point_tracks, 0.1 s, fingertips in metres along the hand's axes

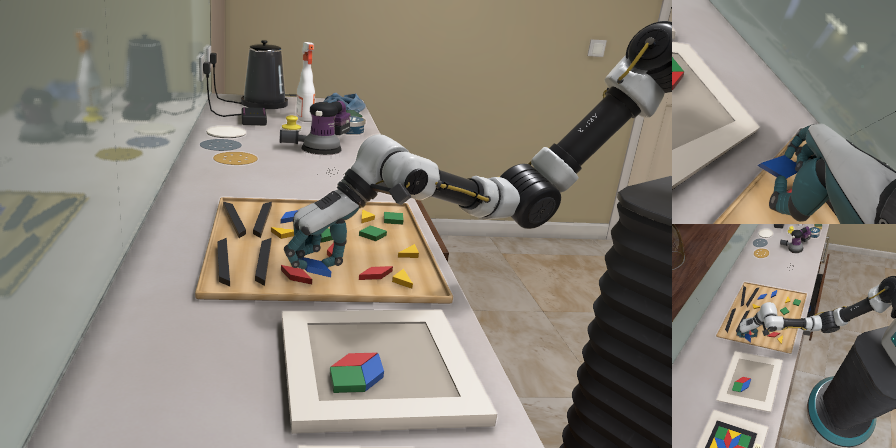R -40 77 1094, -17 93 33, -89 0 -45, 15, tips 17 26 107, 18 67 108, 6 45 63, -10 43 56, -22 42 51. Base. Camera 548, 6 -92 -38
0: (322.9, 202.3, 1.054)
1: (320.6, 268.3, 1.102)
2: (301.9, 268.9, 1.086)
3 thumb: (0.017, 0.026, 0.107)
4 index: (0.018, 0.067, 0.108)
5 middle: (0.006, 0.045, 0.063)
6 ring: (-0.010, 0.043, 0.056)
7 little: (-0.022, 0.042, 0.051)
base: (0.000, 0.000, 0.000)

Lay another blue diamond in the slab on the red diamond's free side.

0: (333.7, 215.5, 1.004)
1: (327.0, 284.5, 1.047)
2: (316.6, 285.8, 1.036)
3 thumb: (0.017, 0.029, 0.105)
4 index: (0.018, 0.062, 0.106)
6 ring: (-0.011, 0.043, 0.055)
